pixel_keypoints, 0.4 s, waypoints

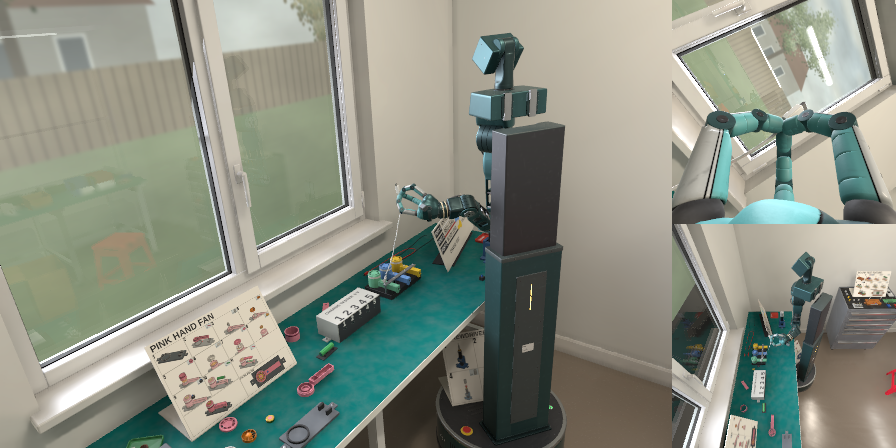R 227 -110 1735, -84 -44 32, 53 -78 32, 0, tips 0 -9 137, 5 3 135, -9 5 137. Base. Camera 1803, -10 -92 -37

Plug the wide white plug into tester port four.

R590474502560454505562450503t500510494i492496494m511494491 B500500500
